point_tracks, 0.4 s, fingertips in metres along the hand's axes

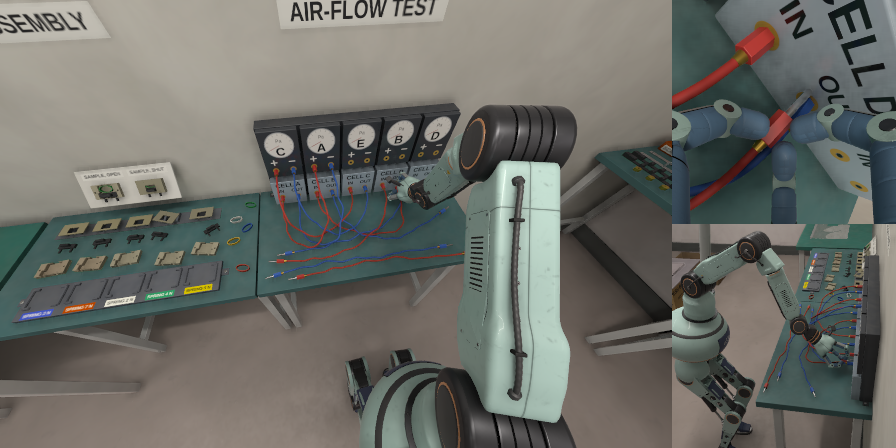R 251 -144 900, -11 -22 97, 81 -58 -4, 15, tips 0 -20 133, 12 7 132, -12 7 132. Base. Head -10 54. Camera 693, 0 -59 -81
0: (410.7, 189.4, 0.784)
1: (393.9, 189.7, 0.901)
2: (401.2, 184.5, 0.900)
3 thumb: (0.000, -0.020, 0.133)
4 index: (0.012, 0.007, 0.132)
5 middle: (-0.012, 0.007, 0.132)
base: (0.000, 0.000, 0.000)
head: (-0.175, 0.943)

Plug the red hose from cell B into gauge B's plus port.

0: (410.9, 189.0, 0.783)
1: (395.0, 188.7, 0.900)
2: (400.5, 184.8, 0.899)
3 thumb: (0.000, -0.020, 0.132)
4 index: (0.005, 0.004, 0.132)
5 middle: (-0.007, 0.004, 0.132)
head: (-0.177, 0.940)
